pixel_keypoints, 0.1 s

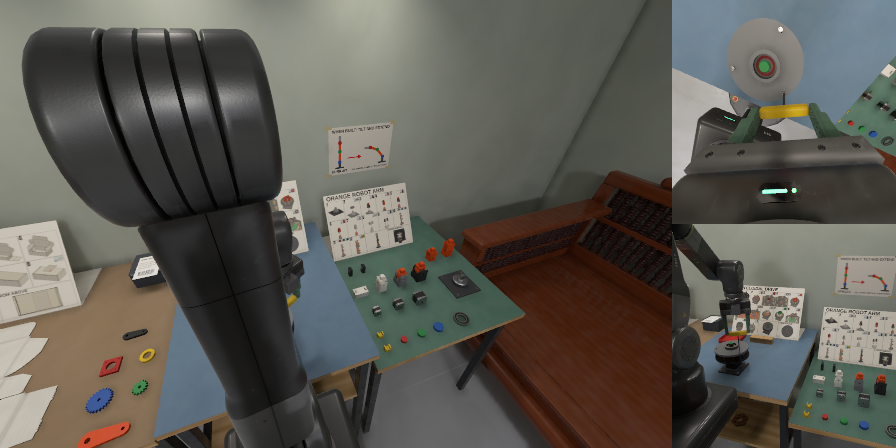R -129 197 648, -1 81 58, 62 -45 64, 71. Base. Camera 740, 0 -81 -58

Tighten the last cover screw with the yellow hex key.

R442565500436632505460601496 B500500500
